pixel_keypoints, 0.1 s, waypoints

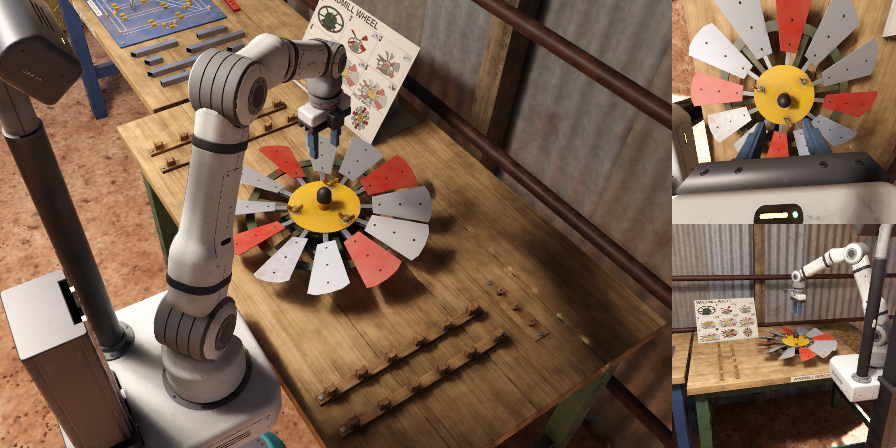R -25 -171 1446, -2 68 73, 73 -49 48, 52. Base. Camera 1202, 2 -68 -73

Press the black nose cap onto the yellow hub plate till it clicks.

done
